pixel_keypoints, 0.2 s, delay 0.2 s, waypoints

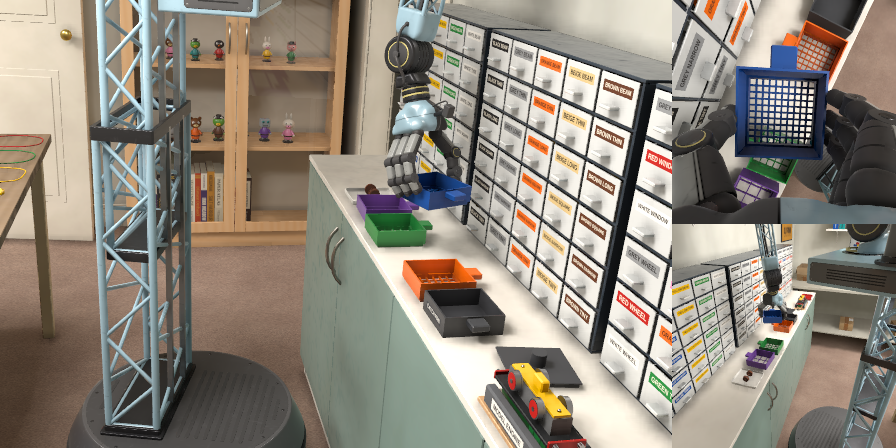R 203 -90 1691, 16 99 0, -83 14 -54, 111, tips 0 -72 176, 30 62 178, 0 62 178, -30 62 178. Camera 674, 6 -93 -35

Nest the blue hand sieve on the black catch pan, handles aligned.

R602382442632466432582472446t500517501i500490500m500490500r500490500
